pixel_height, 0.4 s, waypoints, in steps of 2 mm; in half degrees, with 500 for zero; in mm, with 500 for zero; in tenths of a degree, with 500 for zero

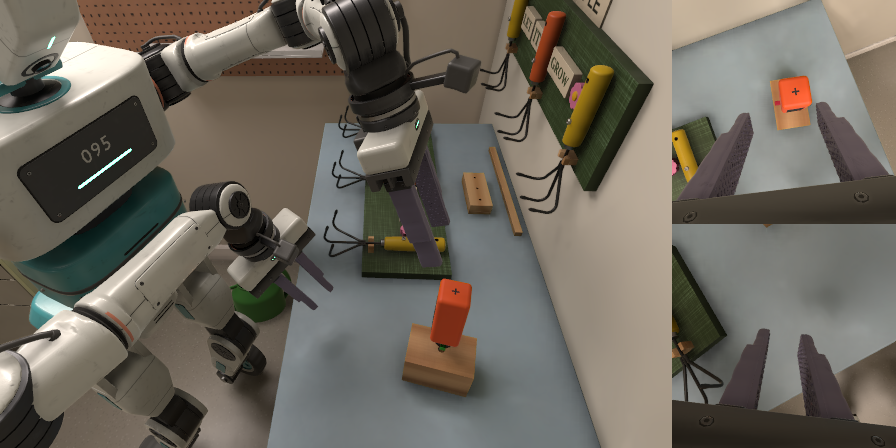R -60 594 414, 41 91 9, -68 37 -63, 30. L 106 386 351, 35 91 -19, -31 -8 -95, 66. Base. Camera 1545, -3 71 70, 100 5 0

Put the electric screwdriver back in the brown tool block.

R316293475500500500500 L433237578501500501500 B500500500
